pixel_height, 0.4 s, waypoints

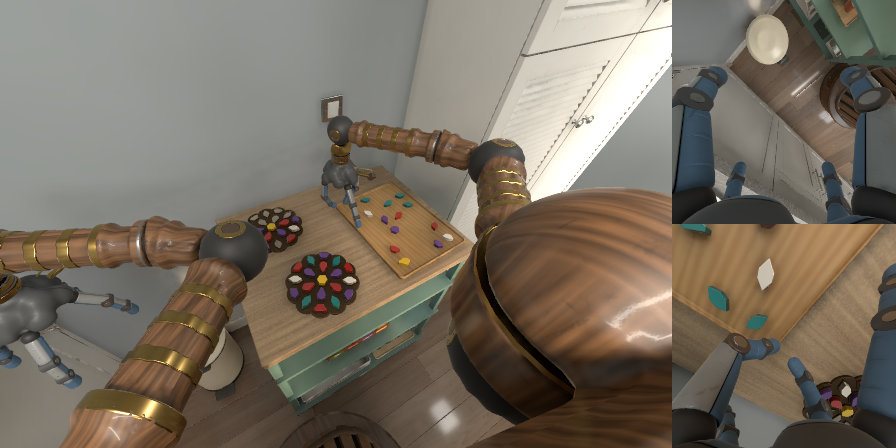R 15 645 731, 0 100 0, -91 0 -42, 24, tips 0 -21 178, 146 0 158, 0 22 179, -143 0 160. L -581 589 225, 0 100 0, 85 0 53, 195, tips 0 110 179, 110 0 179, 0 -110 179, -110 0 179. Base. Head -32 46. Camera 708, 0 72 69, 100 0 0

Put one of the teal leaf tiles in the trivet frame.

R353198054499539500499t500500500i500500500m500500500r496500496 L075332120
